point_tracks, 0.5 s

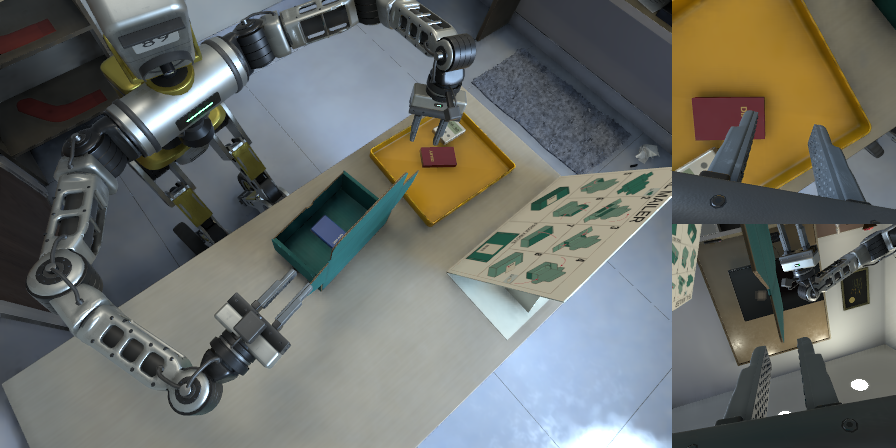R -61 95 610, 66 -68 31, -75 -62 22, 24. L 208 -203 898, -9 59 81, -98 -18 2, 44. Base. Camera 854, 5 -38 -92
0: (241.0, 341.8, 0.573)
1: (306.6, 292.1, 0.605)
2: (286.5, 273.9, 0.615)
10: (439.5, 91.9, 0.801)
11: (410.2, 133.8, 0.898)
12: (437.2, 138.5, 0.897)
base: (0.000, 0.000, 0.000)

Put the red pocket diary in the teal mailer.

0: (241.1, 341.8, 0.573)
1: (306.7, 292.1, 0.606)
2: (286.6, 273.9, 0.615)
10: (456.1, 93.6, 0.828)
11: (414.4, 135.9, 0.921)
12: (467.5, 137.3, 0.928)
